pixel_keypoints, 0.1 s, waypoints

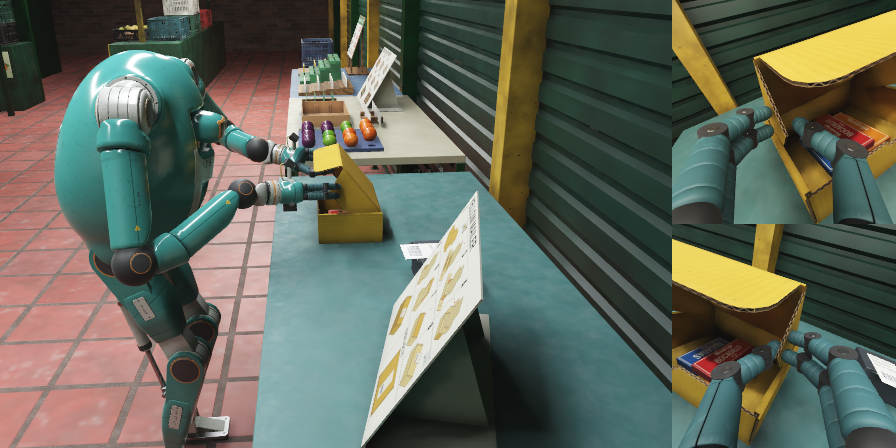R -7 -82 1508, 92 -5 40, 40 2 -92, 1, tips 0 -10 146, 12 11 147, -12 4 146. L -13 -165 1726, 94 24 -26, -35 63 -69, 21, tips 0 18 145, 12 -21 147, -12 -19 146. Base. Camera 1410, -1 -93 -37

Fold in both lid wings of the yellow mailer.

R453453501495452504499452499t500508496i500489496m500495497 L454399502488420498495403506t500513500i500489500m500489500 B500500500
